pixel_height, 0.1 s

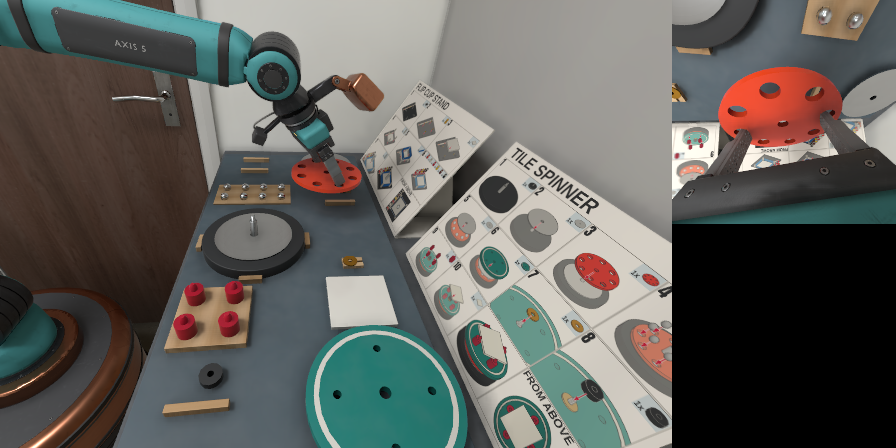R 4 297 605, 43 87 22, -45 -1 89, 95. Base. Camera 422, 4 59 81, 100 -7 0

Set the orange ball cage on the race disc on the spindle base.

R296177130498516504495 B500500500
